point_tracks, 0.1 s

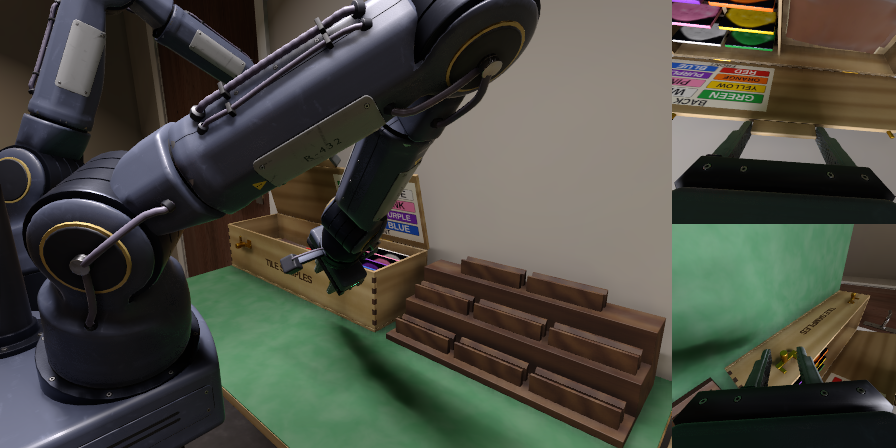R -17 100 763, -18 47 87, -51 -80 32, 35. L -36 -158 989, 53 55 64, -68 -16 71, 90. Base. Camera 412, -3 -97 -25
0: (337.8, 250.6, 0.659)
1: (333.2, 289.3, 0.754)
2: (318.4, 264.4, 0.772)
10: (290.4, 122.6, 0.912)
11: (305.9, 156.6, 1.028)
12: (335.8, 158.9, 0.950)
base: (0.000, 0.000, 0.000)

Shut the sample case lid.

10: (284.4, 125.5, 0.902)
11: (301.4, 159.3, 1.016)
12: (329.8, 161.7, 0.943)
